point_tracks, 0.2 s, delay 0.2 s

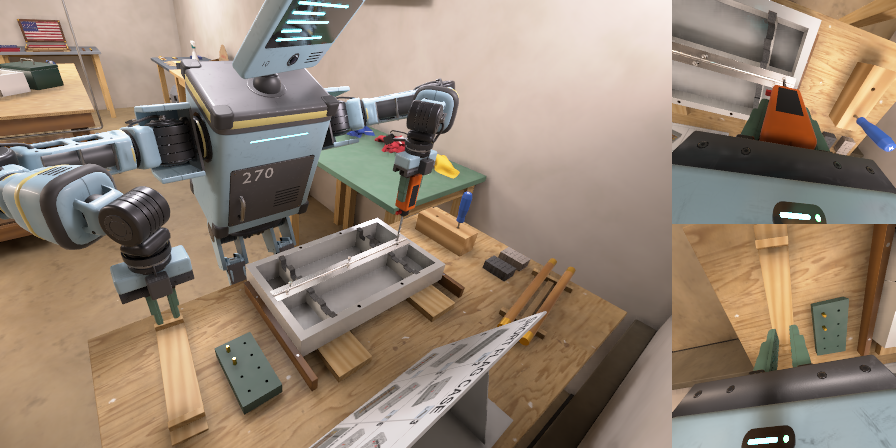R -309 163 608, -6 84 54, 80 -28 52, 17. L 196 -80 905, -7 84 54, 78 -29 56, 42. Base. Camera 643, 6 -84 -54
0: (149.6, 261.0, 0.544)
1: (154.6, 316.6, 0.598)
2: (176.3, 308.1, 0.618)
10: (416.2, 151.5, 0.840)
11: (414.5, 190.8, 0.923)
12: (399.5, 196.4, 0.888)
base: (0.000, 0.000, 0.000)

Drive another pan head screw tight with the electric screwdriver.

0: (149.2, 260.7, 0.544)
1: (154.2, 316.4, 0.599)
2: (175.9, 307.9, 0.618)
10: (416.5, 147.3, 0.832)
11: (413.8, 187.9, 0.912)
12: (401.1, 192.5, 0.883)
